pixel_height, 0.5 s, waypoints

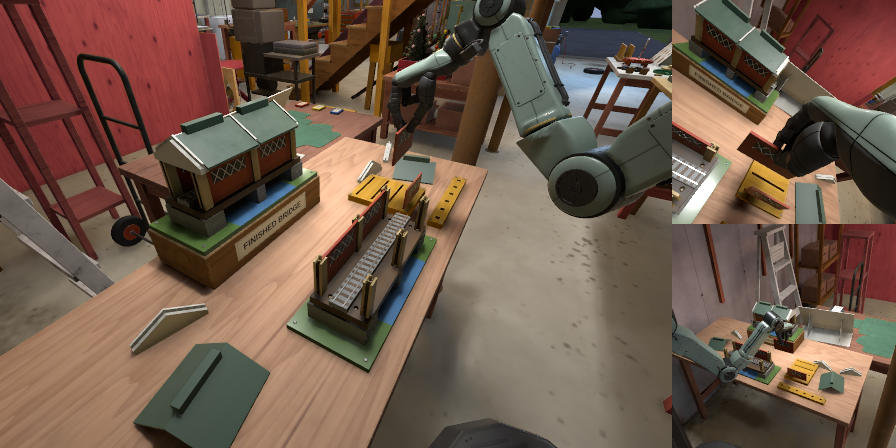R 167 243 728, -3 100 2, -86 -4 51, 0, tips 20 45 148, 31 64 150, 8 65 149, -13 51 68. Base. Camera 508, 1 59 81, 100 -2 0

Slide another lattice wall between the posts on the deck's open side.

R401152274496499502499t501511497i499495498m500495498r500500500 B500500500
